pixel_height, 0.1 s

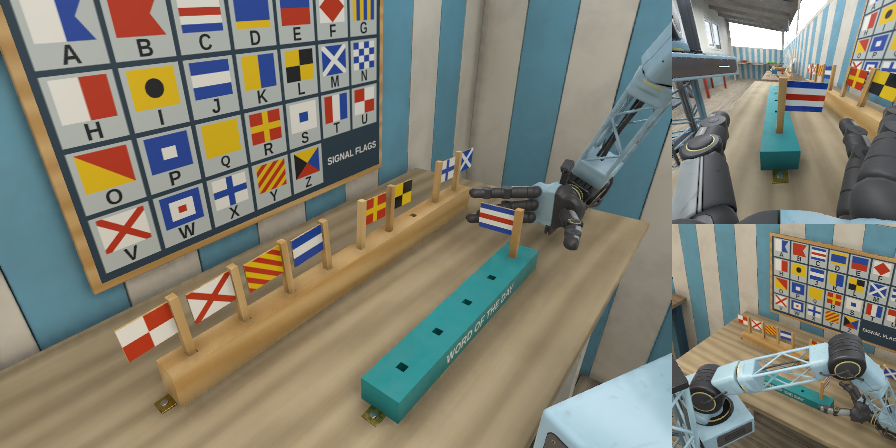R 360 393 728, -74 -1 -67, -67 0 74, 152, tips 0 -88 178, 30 125 157, 0 89 178, -30 125 157. Base. Camera 476, -2 46 89, 100 4 0

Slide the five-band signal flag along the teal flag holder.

R526225083500500500499t500495498i500500500m500501500r500500500 B500500500
